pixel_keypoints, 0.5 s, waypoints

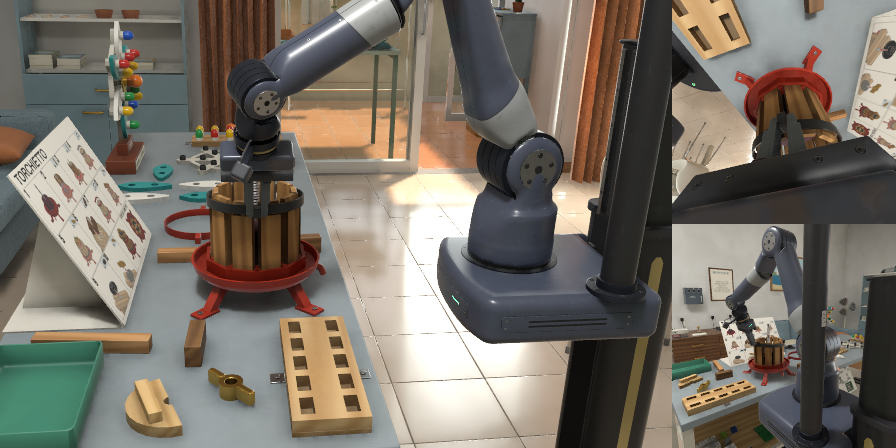R -129 -26 1191, -7 74 66, -99 2 -13, 12. Base. Camera 587, 2 -94 -35

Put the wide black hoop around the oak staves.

R421431505427511509415511511 B500500500
